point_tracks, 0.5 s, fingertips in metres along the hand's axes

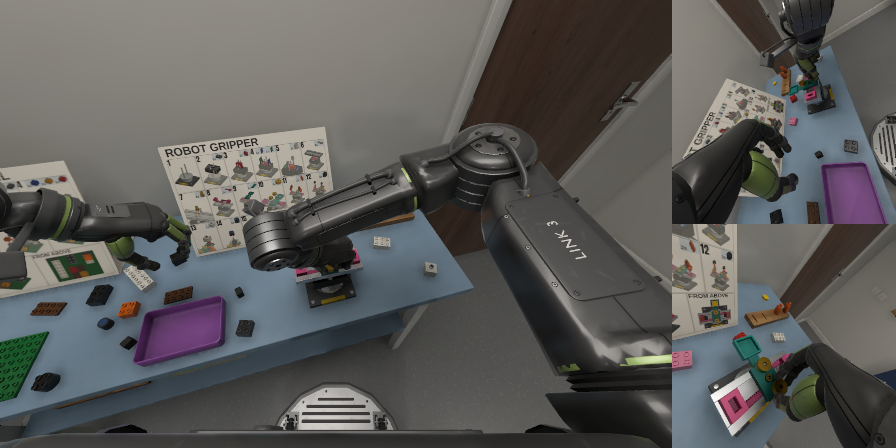R -15 89 521, 1 64 76, 76 -50 41, 15, tips 12 32 124, 24 63 125, 5 62 124, -10 43 56, -22 42 51. L -304 61 431, 0 65 76, -77 48 -42, 31, tips 15 -24 124, 24 -70 126, 6 -70 125, -10 -40 66, -21 -39 59. Base. Head 0 49. Camera 1402, 0 -66 -75
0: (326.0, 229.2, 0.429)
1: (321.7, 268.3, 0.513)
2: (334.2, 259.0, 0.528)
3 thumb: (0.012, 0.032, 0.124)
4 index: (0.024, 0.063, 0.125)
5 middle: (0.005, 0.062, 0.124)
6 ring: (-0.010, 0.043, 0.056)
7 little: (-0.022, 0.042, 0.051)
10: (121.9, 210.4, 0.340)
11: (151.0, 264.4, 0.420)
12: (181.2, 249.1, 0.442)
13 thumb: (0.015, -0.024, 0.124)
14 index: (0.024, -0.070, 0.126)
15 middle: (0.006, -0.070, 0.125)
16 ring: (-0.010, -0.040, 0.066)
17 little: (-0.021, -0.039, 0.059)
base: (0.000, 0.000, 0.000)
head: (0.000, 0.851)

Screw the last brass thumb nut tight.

0: (325.4, 228.9, 0.428)
1: (324.9, 266.9, 0.515)
2: (330.8, 259.5, 0.526)
3 thumb: (0.014, 0.033, 0.124)
4 index: (0.023, 0.062, 0.125)
5 middle: (0.005, 0.061, 0.124)
6 ring: (-0.010, 0.044, 0.055)
7 little: (-0.021, 0.042, 0.051)
10: (122.1, 210.2, 0.340)
11: (151.0, 264.2, 0.420)
12: (181.4, 248.8, 0.442)
13 thumb: (0.015, -0.024, 0.125)
head: (-0.002, 0.850)
